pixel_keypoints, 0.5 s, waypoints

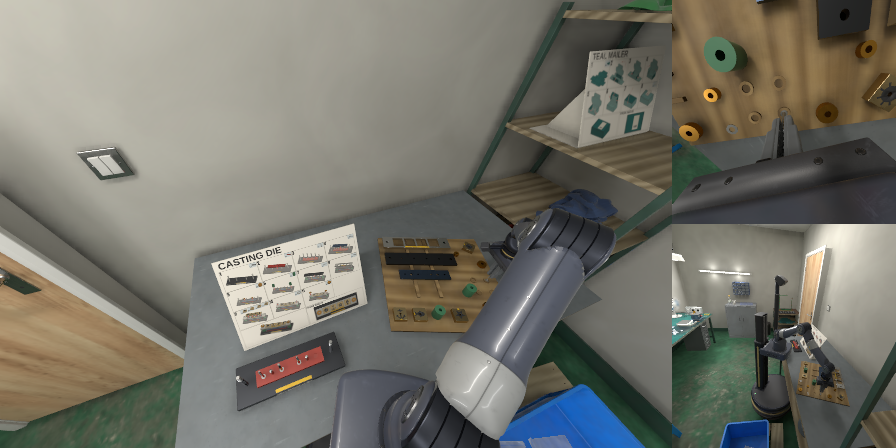R 572 182 818, 1 71 70, -11 -70 71, 4. Base. Head 9 45. Camera 765, 0 -71 -71

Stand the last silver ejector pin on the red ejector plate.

R664533402647570416645565408 B500500500
